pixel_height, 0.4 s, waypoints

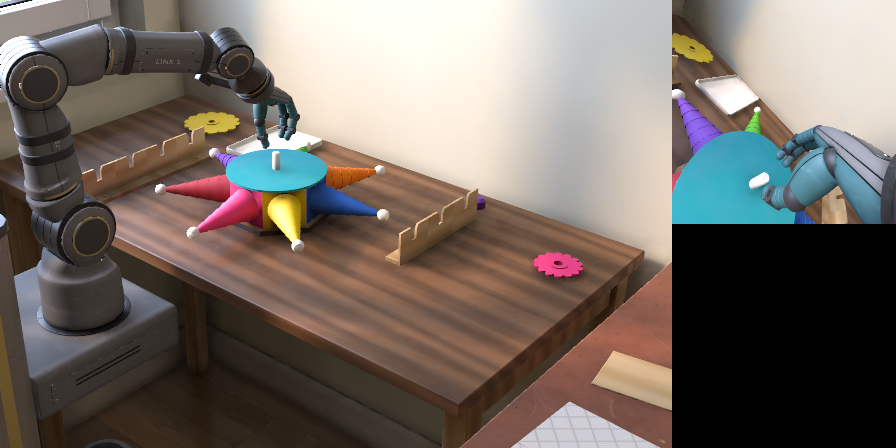R -98 700 1653, 2 100 4, 65 -4 76, 34, tips 12 16 104, 20 63 106, 6 63 105. Base. Camera 844, 0 46 89, 100 -1 0

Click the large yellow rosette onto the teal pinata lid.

R275136145500500500501t499499500i500500499m500500500 B500500500
